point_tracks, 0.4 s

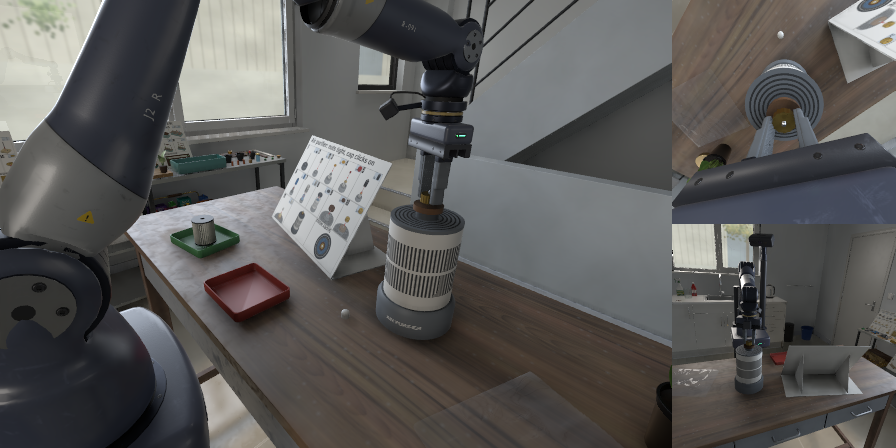R 163 -52 578, -3 92 40, -28 -39 88, 30. Base. Camera 438, 3 -92 -40
0: (439.8, 120.4, 0.530)
1: (437.3, 197.4, 0.556)
2: (422.0, 188.5, 0.599)
base: (0.000, 0.000, 0.000)

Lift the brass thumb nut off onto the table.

0: (440.5, 117.6, 0.529)
1: (433.3, 192.0, 0.568)
2: (426.6, 188.5, 0.586)
